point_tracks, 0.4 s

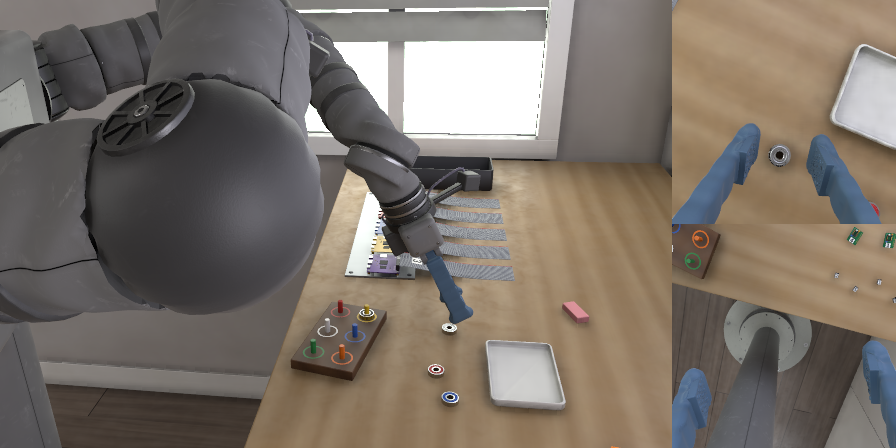R -106 2 640, 3 91 42, 28 40 -87, 124. L 170 111 960, 45 79 41, 10 41 -90, 40. Camera 560, -3 -91 -42
0: (211.4, 102.7, 0.590)
1: (215.2, 198.1, 0.703)
2: (235.9, 258.3, 0.577)
10: (420.2, 234.5, 0.911)
11: (458.5, 311.0, 0.933)
12: (447.7, 289.3, 0.987)

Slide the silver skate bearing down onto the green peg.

0: (211.4, 102.8, 0.590)
1: (215.2, 198.1, 0.703)
2: (235.9, 258.4, 0.577)
10: (419.6, 250.9, 0.923)
11: (456.8, 324.5, 0.949)
12: (447.6, 305.2, 0.996)
